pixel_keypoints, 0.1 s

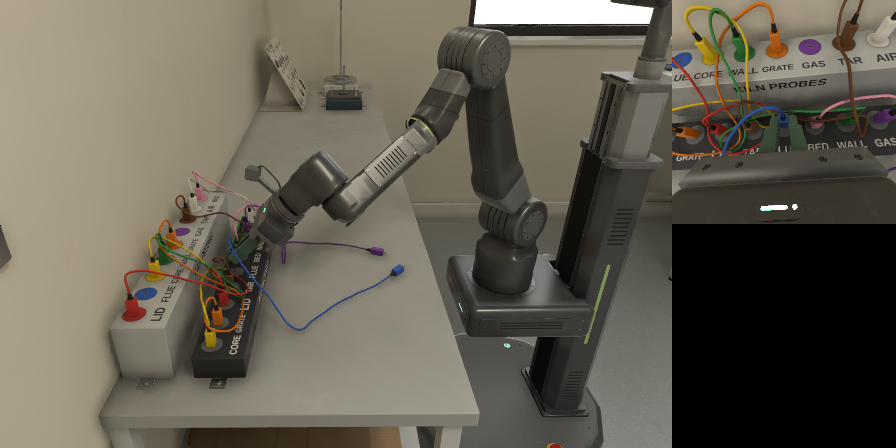R -188 57 943, -71 63 33, 0 -46 89, 13. Base. Camera 567, 0 -89 -46

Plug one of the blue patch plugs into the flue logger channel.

R444483500401547506403538494 B500500500
